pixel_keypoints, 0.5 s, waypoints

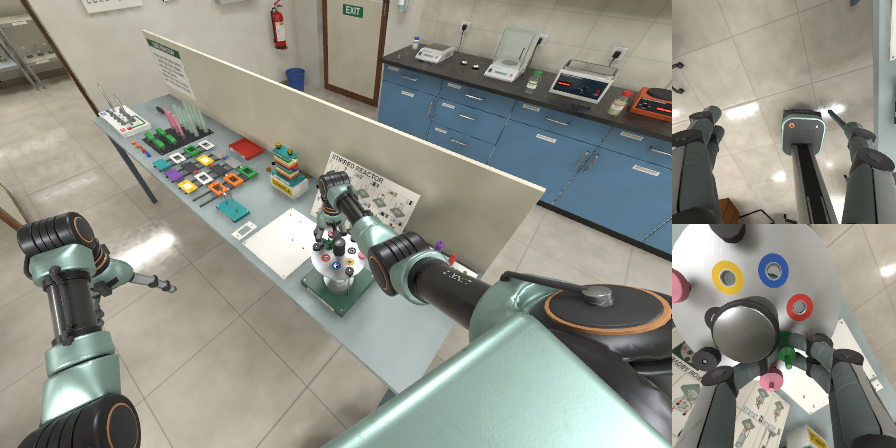R -21 59 907, -7 69 72, -97 12 -21, 9, tips 0 -14 145, 12 12 146, -12 13 146. L -458 179 629, 0 67 74, 87 -36 33, 126, tips 0 75 145, 12 -74 147, -12 -74 147. Base. Head -29 47. Camera 907, 0 -67 -74

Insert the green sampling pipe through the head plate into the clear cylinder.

R495487499498524501487526498t500496500i500505500m500504500 L267573500 B500500500 E499500
